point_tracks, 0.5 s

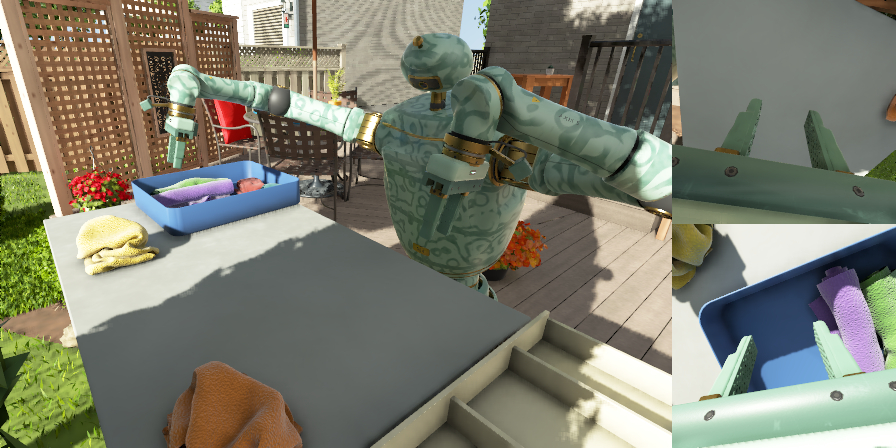R -444 -173 1067, -24 94 25, -56 -34 76, 59. L 164 8 635, -23 90 38, -70 12 -70, 45. Base. Camera 1232, 1 -92 -39
0: (179.7, 116.1, 1.037)
1: (177.2, 163.3, 1.037)
2: (170.2, 156.9, 1.097)
10: (460.9, 157.7, 0.590)
11: (424.7, 230.8, 0.612)
12: (445.3, 225.7, 0.658)
base: (0.000, 0.000, 0.000)

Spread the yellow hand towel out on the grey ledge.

0: (185.3, 120.1, 0.979)
1: (171.7, 167.7, 0.961)
2: (164.9, 160.4, 1.024)
10: (460.9, 157.8, 0.590)
11: (424.7, 230.9, 0.612)
12: (445.3, 225.8, 0.658)
